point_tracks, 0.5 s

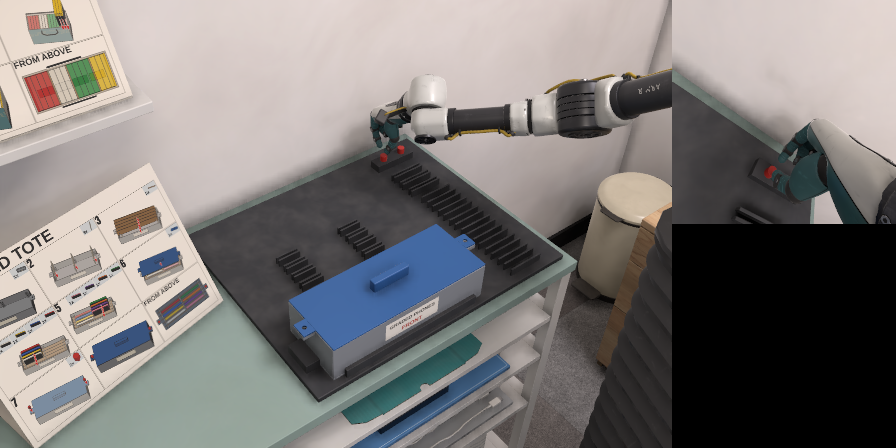R 108 -176 1756, -2 71 70, -57 -59 57, 4, tips 16 33 123, 16 60 124, 6 44 73, -10 40 65, -21 39 59. Base. Camera 1106, -1 -75 -67
0: (386.5, 101.5, 1.671)
1: (385.9, 147.9, 1.749)
2: (379.5, 142.3, 1.763)
3: (0.016, 0.033, 0.123)
4: (0.016, 0.060, 0.124)
5: (0.006, 0.044, 0.073)
6: (-0.010, 0.040, 0.065)
7: (-0.021, 0.039, 0.059)
base: (0.000, 0.000, 0.000)

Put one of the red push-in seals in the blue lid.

0: (386.7, 102.5, 1.672)
1: (387.6, 150.0, 1.747)
2: (378.4, 142.0, 1.766)
3: (0.015, 0.026, 0.125)
4: (0.015, 0.067, 0.126)
5: (0.006, 0.044, 0.075)
7: (-0.021, 0.039, 0.060)
